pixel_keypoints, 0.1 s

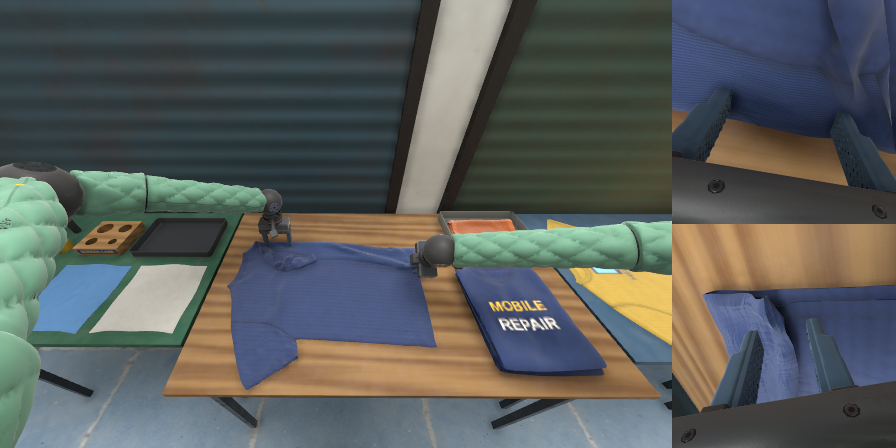R 281 144 839, 0 34 94, -3 94 -34, 35. L -232 77 966, 0 74 67, -100 0 0, 80. Base. Head 0 41. Camera 1517, 0 -75 -67

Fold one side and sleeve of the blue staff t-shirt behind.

R591539495578545493579568486 L437494501430527501454527501 B500500500 E500500
